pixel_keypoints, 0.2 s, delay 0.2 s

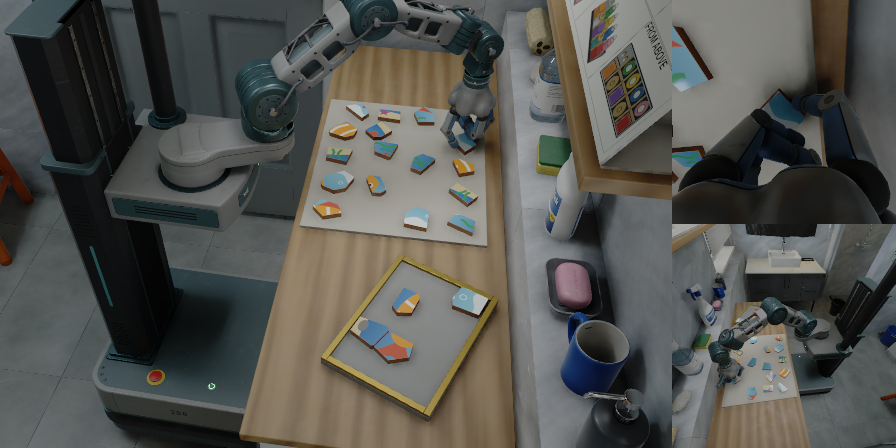R 312 -207 1653, -1 71 71, 41 65 -64, 0, tips 0 22 127, 28 0 159, 0 -18 94, -28 0 159. Base. Camera 1047, 2 -71 -71

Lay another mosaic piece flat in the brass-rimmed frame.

R635305497625364497629371497t500506494i488500496m500495499r512500496 B500500500
